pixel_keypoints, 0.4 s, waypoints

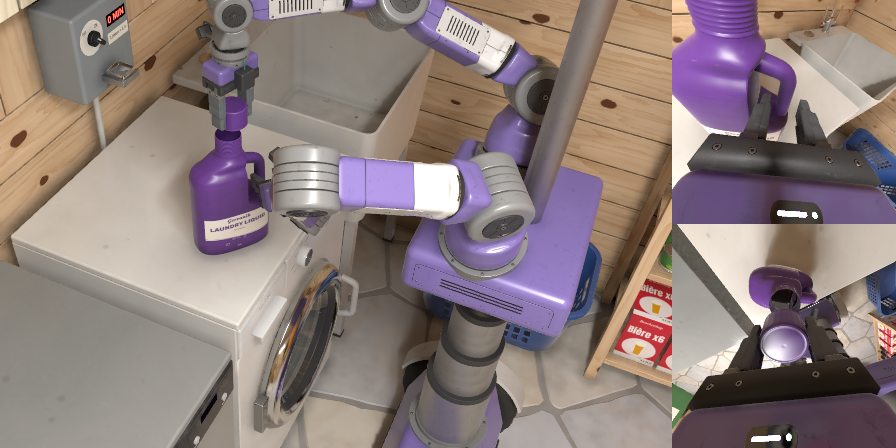R -195 -206 1449, -7 72 69, 65 -49 58, 57. L -143 -93 1575, -44 -31 84, 89 -27 37, 37. Camera 1206, 7 -72 -69

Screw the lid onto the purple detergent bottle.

R389265523378356524404335520 L445446524436417522411428523
